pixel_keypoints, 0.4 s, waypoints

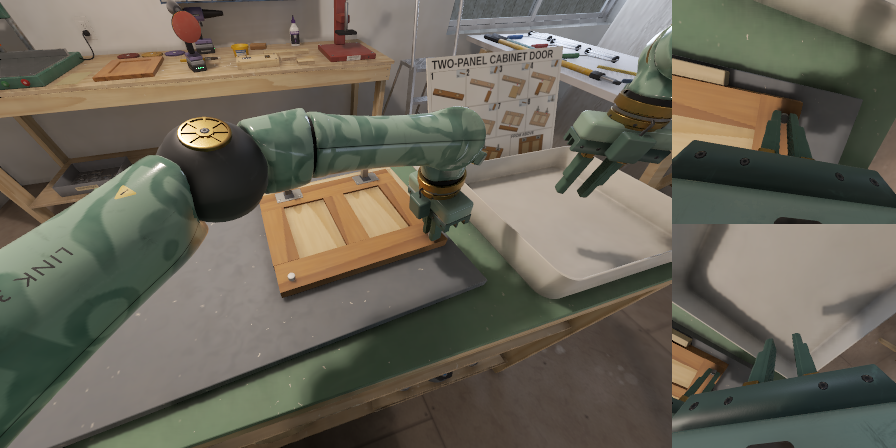R 426 -66 439, 0 69 73, 95 24 -22, 24. L 192 14 491, 20 62 76, 34 68 -64, 11. Base. Head 0 47. Camera 417, 0 -69 -73

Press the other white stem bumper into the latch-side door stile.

R793345501 L601442499600519492588497507 B500500500
